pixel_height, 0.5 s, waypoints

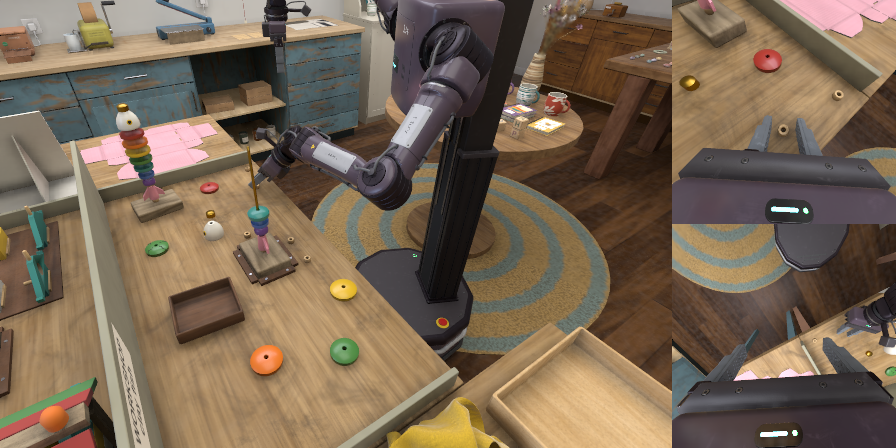R -173 318 1225, -1 100 0, 12 1 -99, 110. L -245 598 984, -69 71 16, 22 0 98, 34. Camera 626, 0 61 79, 100 0 0

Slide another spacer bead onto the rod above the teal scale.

R279062308 L255182017500500500479
